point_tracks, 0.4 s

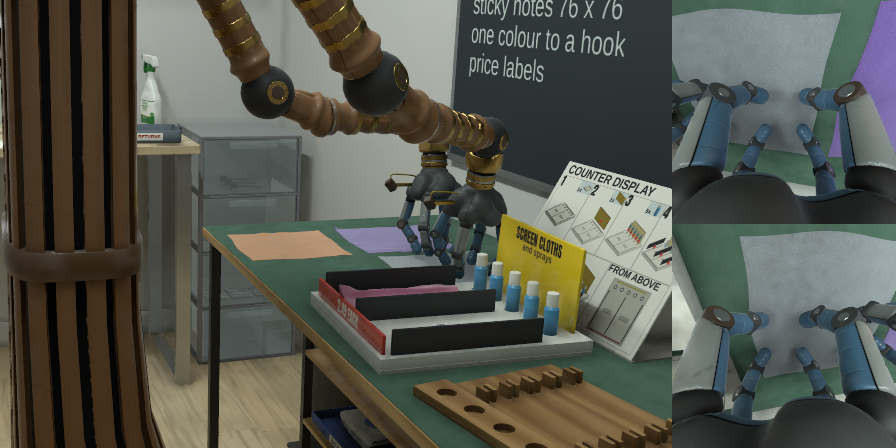R 277 85 1973, -10 92 38, 43 -30 85, 64, tips 0 -42 179, 42 0 179, 0 42 179, -42 0 179. L 226 52 2105, 2 100 6, -91 -1 42, 65, tips 0 42 179, 43 0 179, 0 -42 179, -42 0 179. Base. Camera 548, 4 -97 -23
0: (474.1, 210.7, 1.927)
1: (458.9, 269.6, 1.937)
2: (471.0, 256.1, 2.009)
3: (0.000, -0.042, 0.179)
4: (0.042, 0.000, 0.179)
5: (0.000, 0.042, 0.179)
6: (-0.042, 0.000, 0.179)
10: (433.6, 193.1, 2.098)
11: (416.6, 245.6, 2.123)
12: (452.2, 246.3, 2.088)
13: (0.000, 0.042, 0.179)
14: (0.043, 0.000, 0.179)
15: (0.000, -0.042, 0.179)
16: (-0.042, 0.000, 0.179)
base: (0.000, 0.000, 0.000)

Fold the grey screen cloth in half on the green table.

0: (473.2, 216.2, 1.930)
1: (458.1, 275.0, 1.940)
2: (470.3, 261.4, 2.011)
6: (-0.043, 0.000, 0.179)
10: (433.1, 197.8, 2.100)
11: (416.2, 250.1, 2.126)
12: (451.8, 250.9, 2.090)
15: (0.000, -0.043, 0.179)
16: (-0.043, 0.000, 0.179)
